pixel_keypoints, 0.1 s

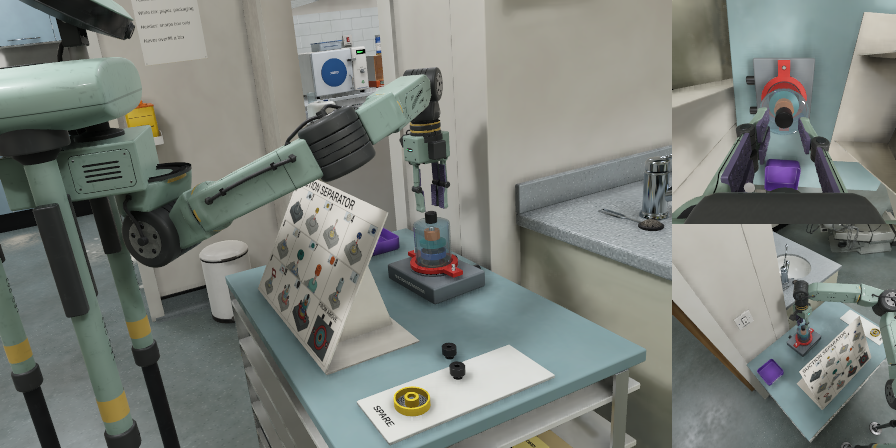R 204 -50 1187, 12 94 32, -88 24 -40, 37. Base. Camera 547, -12 -94 -32

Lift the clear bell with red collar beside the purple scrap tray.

R590398506604474506583483506 B500500500
